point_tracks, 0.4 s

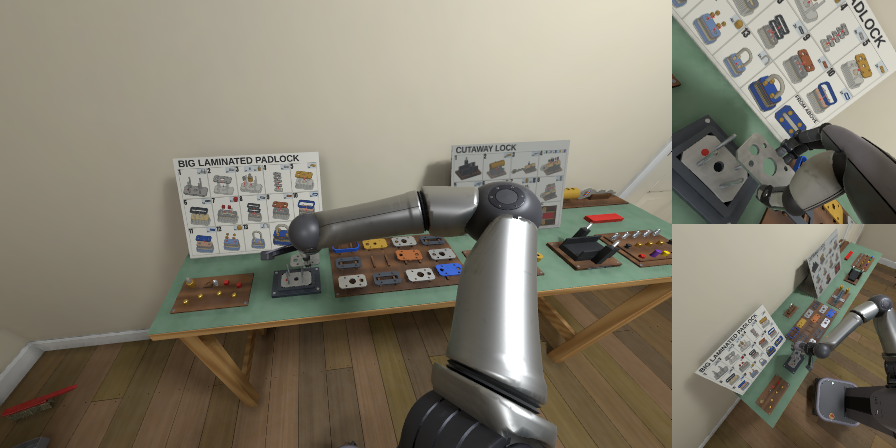R -73 90 599, 1 77 64, -11 -63 77, 35, tips 13 16 104, 20 63 105, 5 63 105, -8 36 47. Base. Head -32 40. Camera 543, 0 -77 -64
0: (302.8, 222.0, 0.522)
1: (307.4, 265.4, 0.578)
2: (307.0, 249.8, 0.620)
3: (0.013, 0.016, 0.104)
4: (0.020, 0.063, 0.105)
5: (0.005, 0.063, 0.105)
6: (-0.008, 0.036, 0.047)
base: (0.000, 0.000, 0.000)
head: (-0.559, 0.697)

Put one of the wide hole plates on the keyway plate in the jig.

0: (289.3, 226.0, 0.517)
1: (295.0, 267.1, 0.579)
2: (295.3, 255.5, 0.609)
3: (0.015, 0.039, 0.098)
4: (0.019, 0.052, 0.103)
5: (0.005, 0.052, 0.102)
head: (-0.556, 0.697)
